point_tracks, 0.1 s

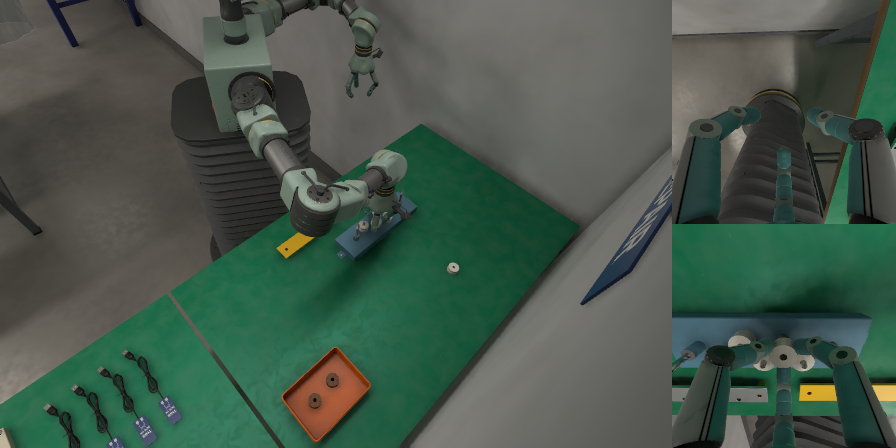R 125 -9 1142, -4 58 81, -97 17 -17, 26, tips 0 -21 146, 17 10 146, -18 10 146. L 88 -508 1405, -5 58 81, 95 28 -15, 61, tips 0 38 146, 33 -19 146, -33 -19 147. Base. Camera 1787, 4 -58 -81
0: (381.0, 195.2, 1.044)
1: (382.6, 219.0, 1.145)
2: (368.5, 221.4, 1.138)
3: (0.000, -0.021, 0.146)
4: (0.017, 0.010, 0.146)
5: (-0.018, 0.010, 0.146)
10: (361.3, 59.6, 1.308)
11: (368.3, 91.8, 1.399)
12: (347.9, 87.0, 1.411)
13: (0.000, 0.038, 0.146)
14: (0.033, -0.019, 0.146)
15: (-0.033, -0.019, 0.147)
base: (0.000, 0.000, 0.000)

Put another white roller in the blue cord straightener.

0: (380.4, 196.5, 1.049)
1: (379.8, 220.5, 1.149)
2: (370.2, 222.1, 1.144)
3: (0.000, -0.009, 0.141)
4: (0.002, 0.001, 0.138)
5: (-0.003, 0.001, 0.138)
10: (361.2, 59.6, 1.308)
11: (368.3, 91.7, 1.399)
12: (347.8, 86.9, 1.411)
13: (0.000, 0.039, 0.146)
14: (0.034, -0.019, 0.146)
15: (-0.033, -0.020, 0.147)
